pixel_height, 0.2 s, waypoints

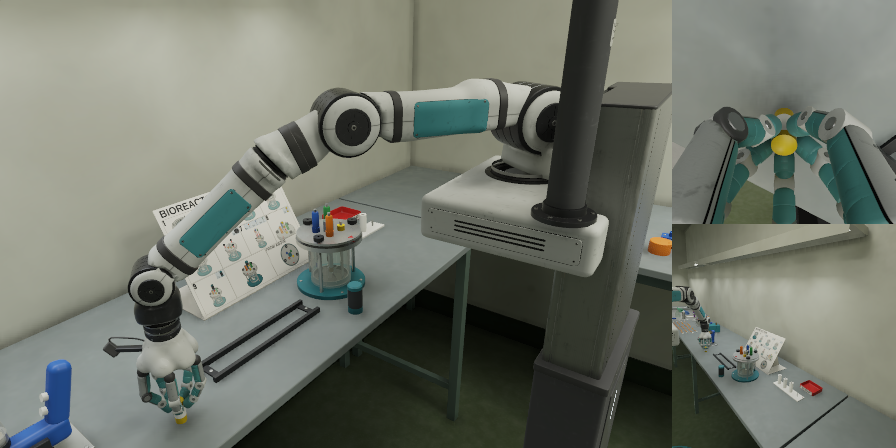R -315 625 695, 0 100 0, 81 0 59, 18, tips 0 -17 147, 17 -6 147, 10 13 148, -10 14 147, -16 -5 148. Base. Camera 673, -1 38 92, 100 4 0

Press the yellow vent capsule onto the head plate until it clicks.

R177400047500500500484t500508495i488504493m491489491r507490492l513504492 B500500500
